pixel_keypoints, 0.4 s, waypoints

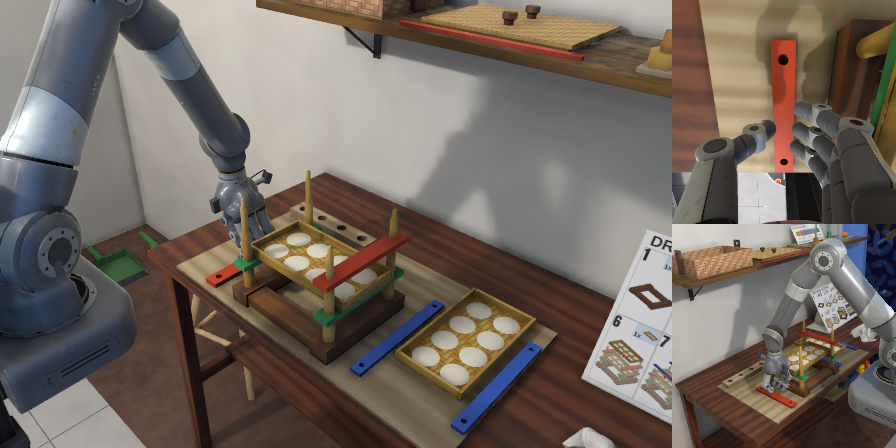R -210 46 1294, 7 82 57, 70 36 -61, 21, tips 0 -23 175, 30 21 178, 0 21 178, -30 20 178. Camera 786, 2 -85 -52

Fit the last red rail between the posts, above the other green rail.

R409465510406526505418537504t500498501i500501500m500501501r500502500
